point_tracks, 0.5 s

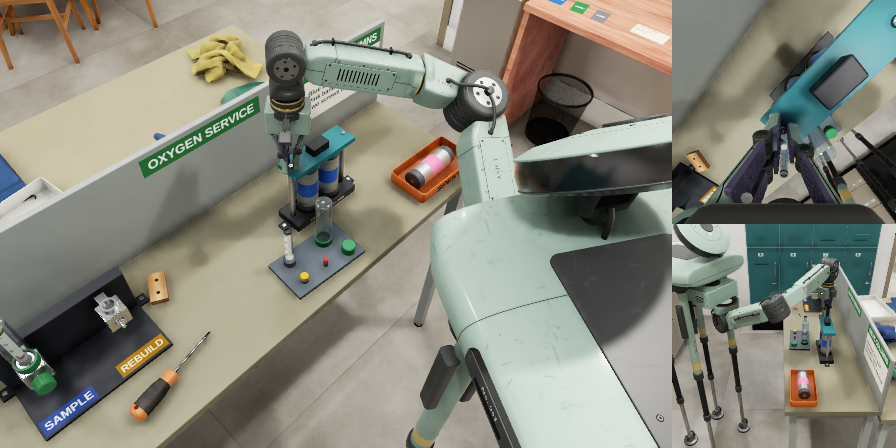R -93 -129 1092, -3 63 78, 100 4 1, 7. Base. Camera 961, 3 -63 -78
0: (287.4, 114.7, 0.999)
1: (283.3, 160.3, 1.091)
2: (296.5, 160.7, 1.092)
base: (0.000, 0.000, 0.000)

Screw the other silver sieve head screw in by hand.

0: (287.5, 114.7, 0.998)
1: (285.0, 155.2, 1.101)
2: (294.8, 166.1, 1.082)
